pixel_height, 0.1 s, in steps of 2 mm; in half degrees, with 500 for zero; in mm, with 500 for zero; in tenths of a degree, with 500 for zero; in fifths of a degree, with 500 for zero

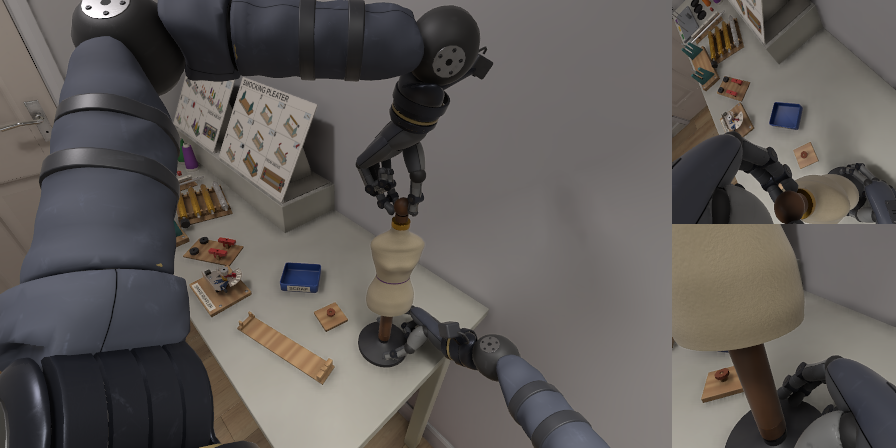R 109 614 418, -75 66 5, -2 -9 100, 66, tips 20 6 125, 24 87 125, 8 87 125, -10 41 64, -21 39 58. L 101 278 418, 22 94 -26, 61 -34 -71, 21, tips 15 -28 124, 24 -65 125, 6 -64 125, -10 -40 60, -21 -39 54. Base. Head 45 37. Camera 1439, 0 60 80, 100 0 0

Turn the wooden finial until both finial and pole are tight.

R386338409499500499498t496502500i500500500m498498500r500500499l501500499 L402204580500560500485t501487496i499506498m500505498r500500499l500500499
